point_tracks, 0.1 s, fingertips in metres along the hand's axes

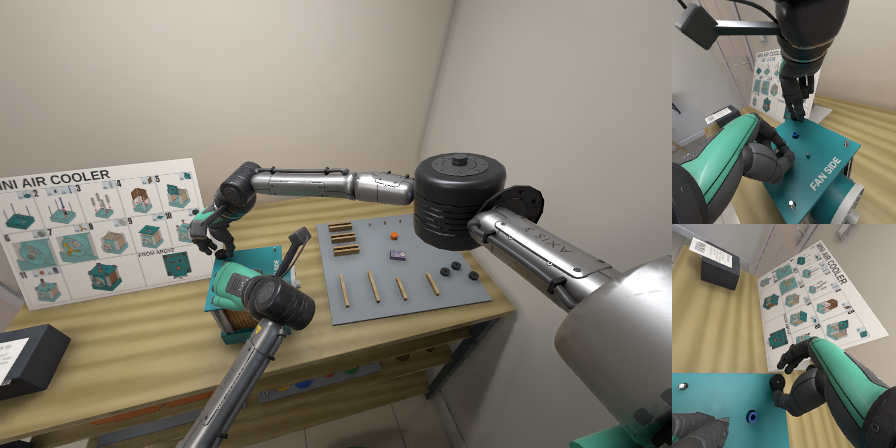R -262 60 596, -1 74 67, -94 -24 24, 31, tips 11 24 124, 24 70 125, 6 71 125, -10 40 66, -21 39 60. L -181 118 547, -11 30 95, 94 33 0, 0, tips 22 -44 120, 17 -53 122, 7 -44 67, -10 -42 59, -22 -41 54. Base. Head -14 41. Camera 615, 0 -74 -67
0: (201.0, 208.2, 0.516)
1: (228.0, 252.7, 0.590)
2: (208.9, 246.8, 0.603)
3 thumb: (0.011, 0.024, 0.124)
4 index: (0.024, 0.070, 0.125)
5 middle: (0.006, 0.071, 0.125)
6 ring: (-0.010, 0.040, 0.066)
7 little: (-0.021, 0.039, 0.060)
10: (231.8, 273.2, 0.433)
11: (251.7, 281.8, 0.547)
12: (242.6, 278.6, 0.547)
13 thumb: (0.022, -0.044, 0.120)
14 index: (0.017, -0.053, 0.122)
15 middle: (0.007, -0.044, 0.067)
16 ring: (-0.010, -0.042, 0.059)
17 little: (-0.022, -0.041, 0.054)
base: (0.000, 0.000, 0.000)
head: (-0.236, 0.719)

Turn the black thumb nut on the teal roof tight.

0: (200.3, 208.2, 0.519)
1: (227.6, 252.9, 0.592)
2: (208.0, 246.8, 0.605)
3 thumb: (0.016, 0.021, 0.125)
10: (233.3, 277.3, 0.447)
11: (252.4, 286.6, 0.560)
12: (243.5, 283.5, 0.560)
13 thumb: (0.016, -0.044, 0.120)
14 index: (0.017, -0.048, 0.121)
15 middle: (0.007, -0.044, 0.064)
16 ring: (-0.010, -0.043, 0.057)
17 little: (-0.022, -0.041, 0.052)
head: (-0.235, 0.719)
